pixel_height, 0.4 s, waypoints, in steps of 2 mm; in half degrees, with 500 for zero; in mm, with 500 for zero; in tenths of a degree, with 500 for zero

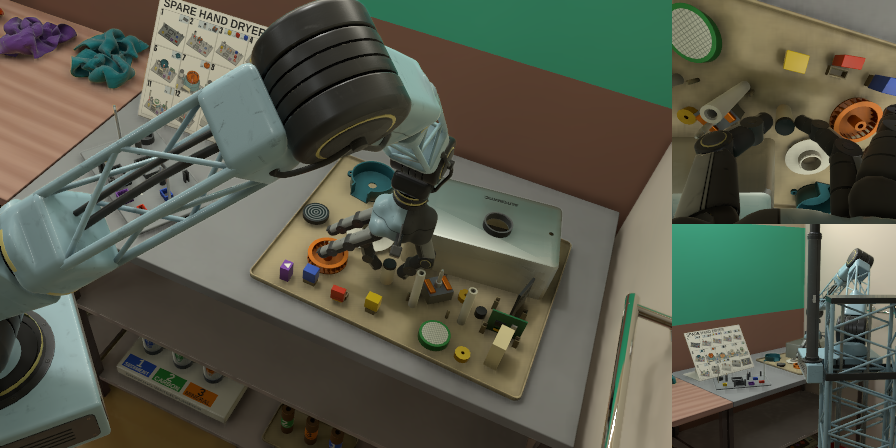R 187 920 792, -3 100 1, -96 -4 29, 29, tips 0 -27 176, 30 125 157, 0 25 178, -30 125 157. Base. Camera 1823, 7 72 69, 100 -9 0

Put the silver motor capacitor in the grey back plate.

R389264452500500500479t500504500i500500500m500496499r500500500 B500500500
